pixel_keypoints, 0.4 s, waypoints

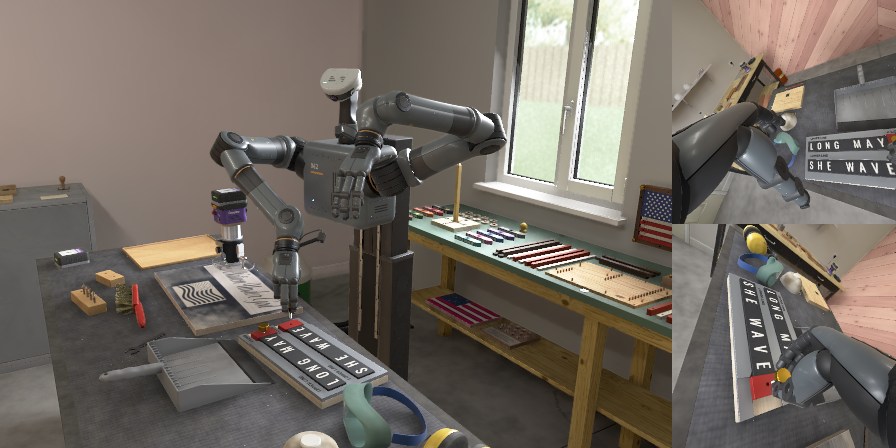R -114 207 1462, -1 96 27, -5 27 -96, 19, tips 17 28 123, 25 63 124, 6 64 124, -14 43 56. L 33 -39 1271, -1 97 26, 38 -24 89, 96, tips 17 13 122, 29 -106 123, 6 -107 125, -18 -107 121. Base. Camera 674, 1 -96 -27

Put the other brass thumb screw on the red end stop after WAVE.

R455560503455623498455628508t501510497i500495498m500495498r500499500 L515392500 B500500500
